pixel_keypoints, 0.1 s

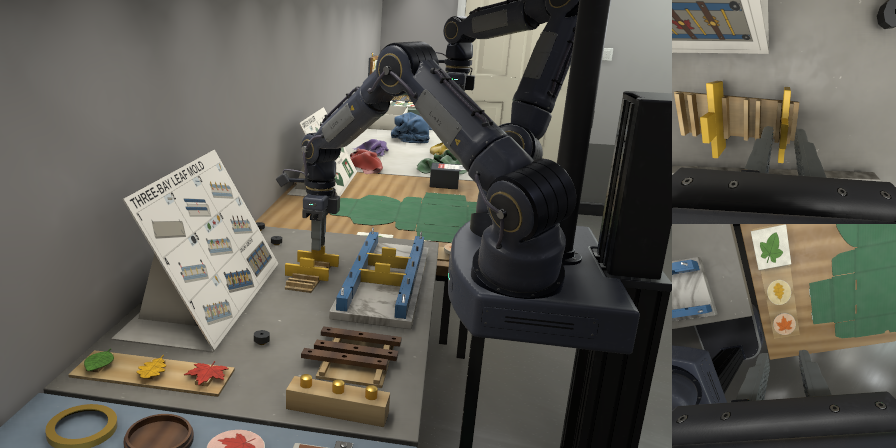R 310 -278 1714, -3 95 31, 26 -29 92, 34. L -41 43 1506, -4 95 31, 26 -29 92, 24. Base. Camera 570, 3 -95 -31

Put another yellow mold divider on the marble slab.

R620272500 L483463503 B500500500
